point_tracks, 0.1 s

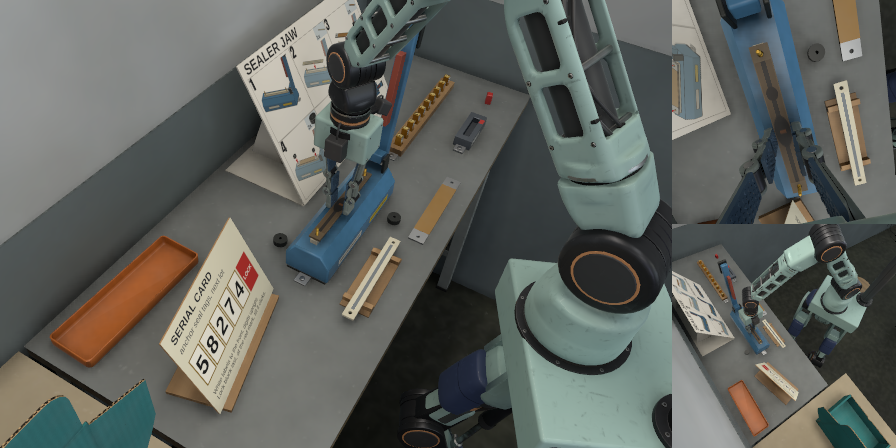R 8 -44 1070, -7 68 73, 87 39 -28, 21. Base. Camera 841, 8 -69 -72
0: (345.3, 146.6, 0.983)
1: (329.7, 194.1, 1.076)
2: (349.5, 202.8, 1.064)
base: (0.000, 0.000, 0.000)

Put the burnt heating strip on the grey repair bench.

0: (345.6, 145.2, 0.981)
1: (332.1, 193.9, 1.072)
2: (347.3, 200.6, 1.064)
